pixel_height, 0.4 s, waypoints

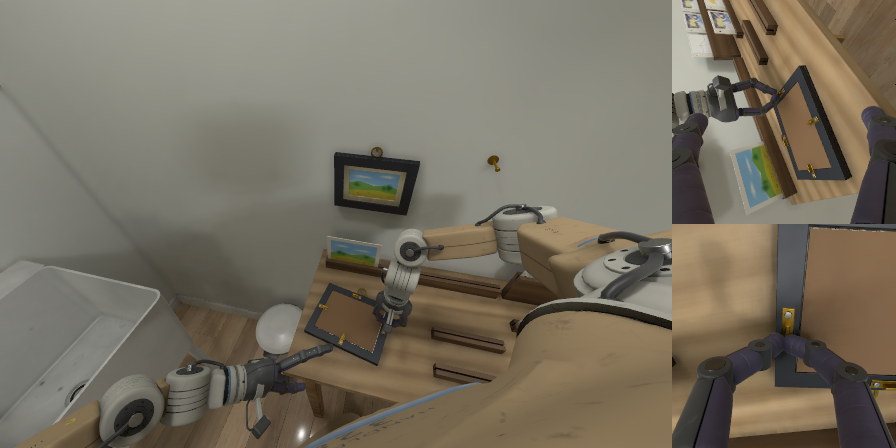R 150 700 320, 0 100 0, -91 0 40, 0, tips 0 -7 146, 0 6 145. L -50 593 169, 82 49 29, -43 87 -26, 126, tips 0 75 146, 0 -74 147. Base. Head -31 43. Camera 741, 0 69 72, 100 0 0

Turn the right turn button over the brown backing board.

R382324027500464500500t500506498i500495499 L311369148 E500500
